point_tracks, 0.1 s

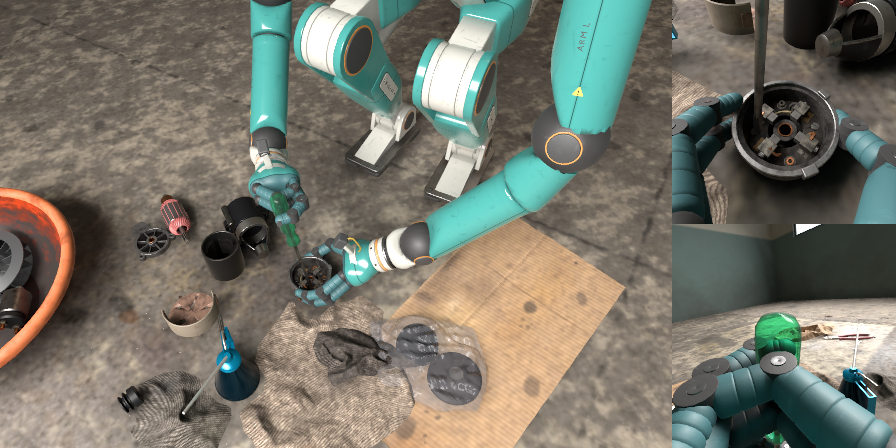R -87 -1 815, 19 65 -73, -97 22 -5, 0, tips 0 0 131, 12 -33 55, -12 -32 54. L -52 99 977, -84 28 45, 8 -77 63, 71, tips 0 46 145, 12 -42 147, -12 -42 146. Camera 846, -4 -63 -78
0: (273.0, 178.0, 0.903)
1: (286.7, 220.9, 0.816)
2: (274.4, 223.7, 0.815)
3: (0.000, 0.000, 0.131)
4: (0.012, -0.033, 0.055)
5: (-0.012, -0.032, 0.054)
10: (362.3, 259.2, 0.923)
11: (310.2, 255.7, 1.006)
12: (304.8, 295.7, 0.948)
13: (0.000, 0.046, 0.145)
14: (0.012, -0.042, 0.147)
15: (-0.012, -0.042, 0.146)

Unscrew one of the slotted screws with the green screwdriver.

0: (273.5, 177.8, 0.902)
1: (287.4, 220.8, 0.814)
2: (275.1, 223.6, 0.813)
3: (0.000, 0.020, 0.116)
4: (0.012, -0.008, 0.022)
5: (-0.012, 0.007, 0.025)
10: (362.4, 259.3, 0.923)
11: (309.8, 258.7, 1.001)
12: (305.3, 292.2, 0.953)
13: (0.000, 0.013, 0.138)
14: (0.012, -0.013, 0.141)
15: (-0.012, -0.013, 0.141)
